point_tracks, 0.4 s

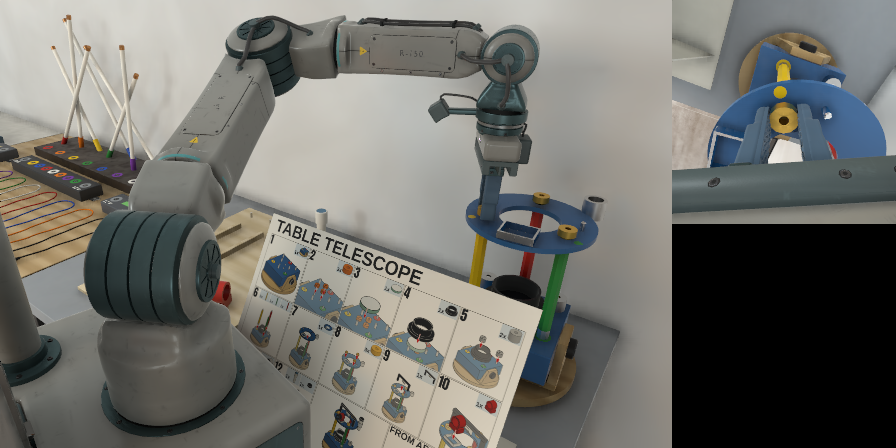R 230 -25 784, -1 89 45, 14 -45 88, 23. Base. Camera 619, 1 -89 -45
0: (497.8, 129.7, 0.729)
1: (487.5, 212.5, 0.765)
2: (484.3, 200.6, 0.803)
base: (0.000, 0.000, 0.000)

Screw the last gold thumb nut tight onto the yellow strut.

0: (498.3, 129.5, 0.729)
1: (501.0, 212.8, 0.764)
2: (472.0, 200.0, 0.804)
